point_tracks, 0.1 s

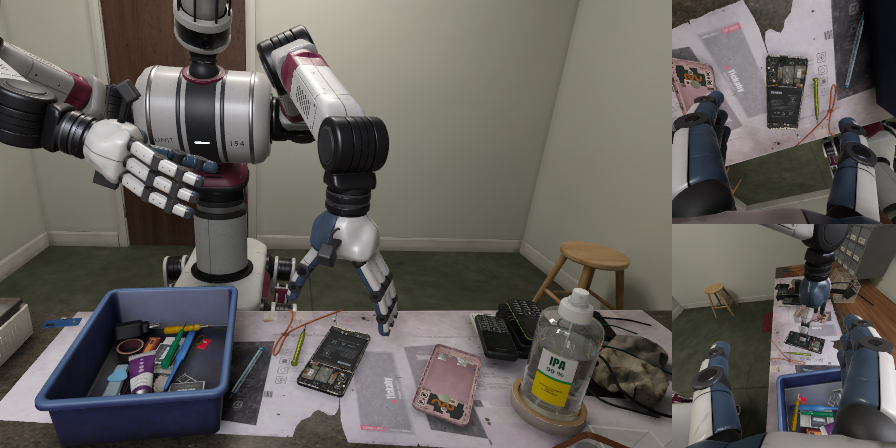R -200 -66 599, 91 34 24, 10 38 -92, 126, tips 0 -75 145, 23 74 147, 0 74 147, -23 74 147. L 5 116 606, -6 93 37, -93 -19 31, 126, tips 0 76 145, 23 -74 147, 0 -74 147, -23 -74 147. Camera 431, 6 -94 -35
0: (110.9, 146.0, 0.570)
1: (206.4, 165.1, 0.666)
2: (185.3, 193.6, 0.532)
3: (0.000, -0.075, 0.145)
4: (0.023, 0.074, 0.147)
5: (0.000, 0.074, 0.147)
6: (-0.023, 0.074, 0.147)
10: (344.7, 226.8, 0.562)
11: (293.8, 290.5, 0.629)
12: (387.1, 315.2, 0.584)
13: (0.000, 0.076, 0.145)
14: (0.023, -0.074, 0.147)
15: (0.000, -0.074, 0.147)
16: (-0.023, -0.074, 0.147)

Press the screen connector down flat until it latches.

0: (113.5, 156.5, 0.578)
1: (207.5, 174.1, 0.674)
2: (187.2, 203.9, 0.539)
10: (344.0, 236.6, 0.568)
11: (293.6, 298.5, 0.635)
12: (385.8, 323.7, 0.590)
